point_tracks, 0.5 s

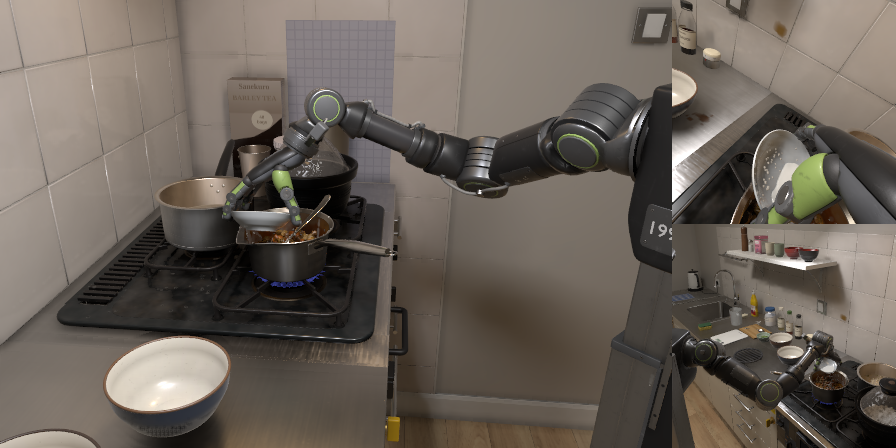R -119 -10 967, 5 99 11, -99 4 10, 83, tips 18 -1 114, 25 117 99, 7 117 105, -11 117 100, -30 99 89. Camera 513, 0 -92 -38
0: (261.0, 147.0, 0.953)
1: (295.3, 216.2, 0.961)
2: (236.1, 218.6, 0.972)
3: (0.018, -0.001, 0.114)
4: (0.025, 0.117, 0.099)
5: (0.007, 0.117, 0.105)
6: (-0.011, 0.117, 0.100)
7: (-0.030, 0.099, 0.089)

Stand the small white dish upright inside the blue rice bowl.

0: (258.9, 147.4, 0.940)
1: (295.3, 216.0, 0.962)
2: (236.4, 218.5, 0.974)
3: (0.018, 0.005, 0.115)
4: (0.025, 0.113, 0.101)
6: (-0.011, 0.118, 0.100)
7: (-0.029, 0.098, 0.089)
